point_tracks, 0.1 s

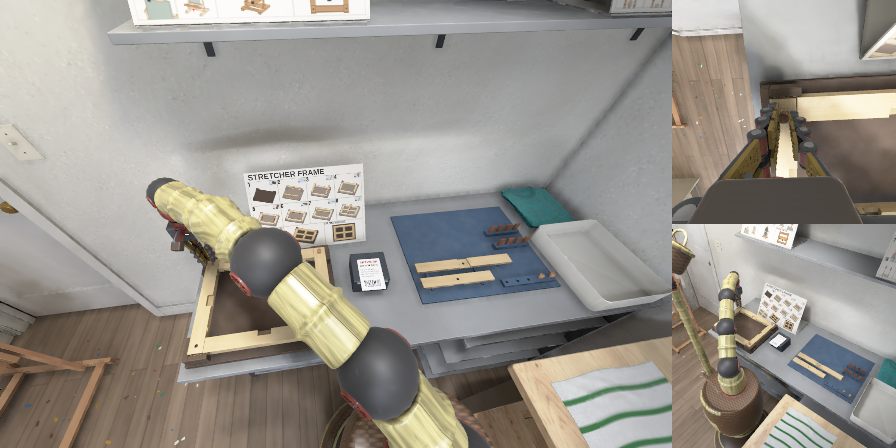R -422 110 849, 0 67 75, 99 -11 9, 12. Base. Camera 1613, 1 -66 -75
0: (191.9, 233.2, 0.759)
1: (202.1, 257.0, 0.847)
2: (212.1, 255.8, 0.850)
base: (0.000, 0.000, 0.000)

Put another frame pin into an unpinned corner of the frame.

0: (193.2, 235.0, 0.765)
1: (204.9, 258.2, 0.854)
2: (211.2, 257.5, 0.856)
